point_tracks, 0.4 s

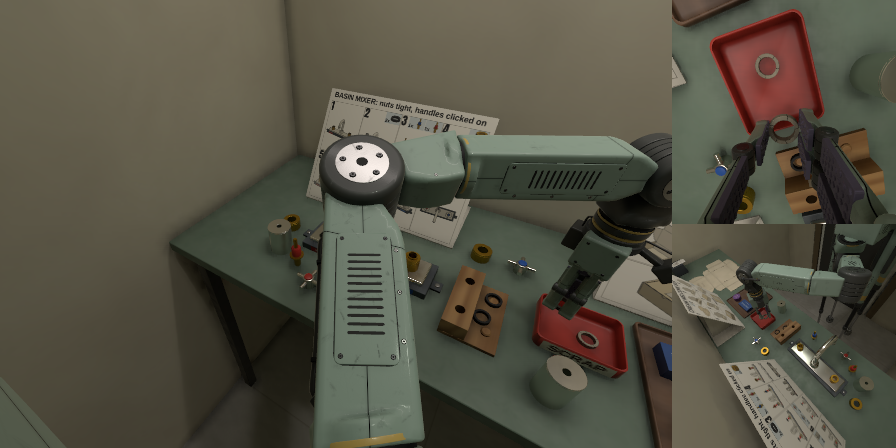R 389 124 534, -1 77 64, -75 41 -51, 30. Base. Head 31 40. Camera 523, 0 -77 -64
0: (603.9, 245.0, 0.457)
1: (570.4, 288.9, 0.546)
2: (559.2, 304.6, 0.521)
base: (0.000, 0.000, 0.000)
head: (0.544, 0.691)

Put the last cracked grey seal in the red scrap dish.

0: (623.9, 251.9, 0.449)
1: (585.2, 296.5, 0.536)
2: (578.0, 310.3, 0.515)
